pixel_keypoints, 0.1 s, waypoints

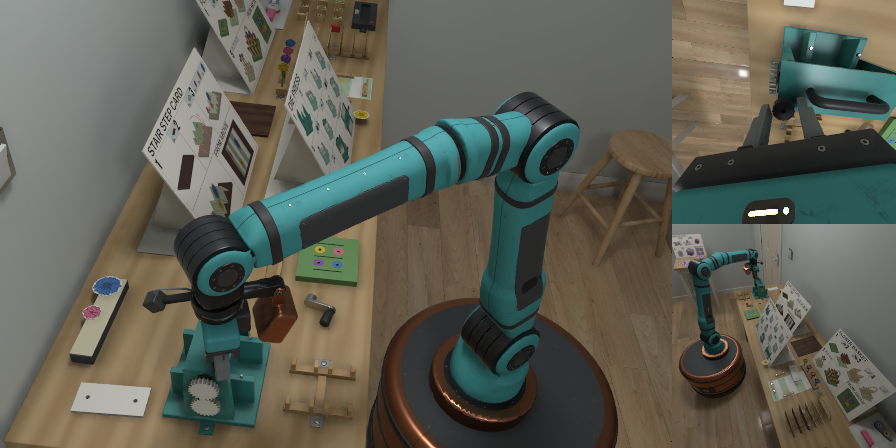R -175 207 983, -8 75 66, -26 -66 71, 36. Camera 1783, 9 -74 -66

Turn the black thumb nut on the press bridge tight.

R381625499387725499382681499
